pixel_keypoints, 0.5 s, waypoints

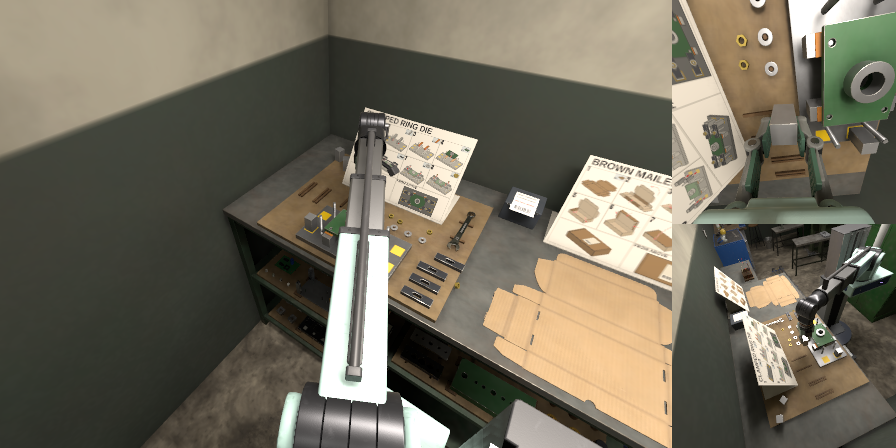R 99 -112 1041, 0 72 70, -66 52 -54, 29. Base. Camera 792, 0 -72 -70

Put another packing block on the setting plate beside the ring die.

R561440332557486346550497347
